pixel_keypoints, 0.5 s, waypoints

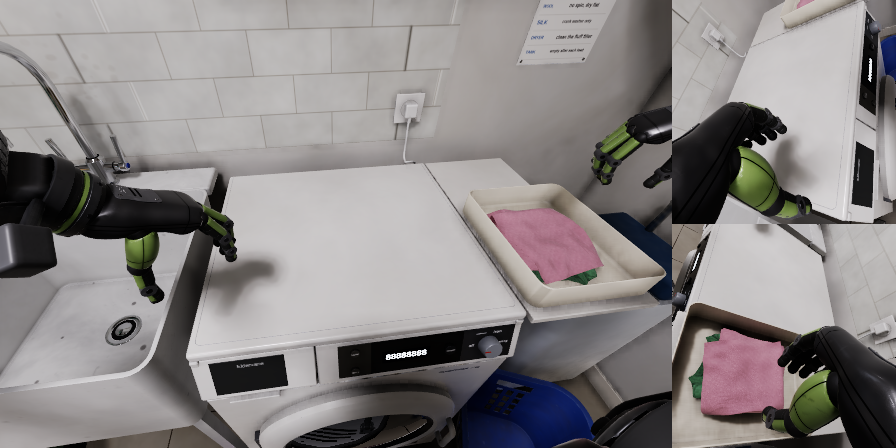R 503 -79 500, 4 73 68, -96 -16 23, 50, tips 15 14 124, 21 79 125, 4 79 125, -13 80 122, -28 82 110. L -180 59 368, 0 74 67, -71 48 -52, 79, tips 15 0 124, 21 -94 126, 4 -94 126, -13 -95 122, -27 -92 108. Base. Head -18 42. Camera 1317, 0 -74 -67

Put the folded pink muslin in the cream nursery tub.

R855310462825428460771416468t500498500i500503500m500503500r500501500l500502500 L318454500316605497395537503t500500500i500500500m500500500r501500500l499497498 B500500500
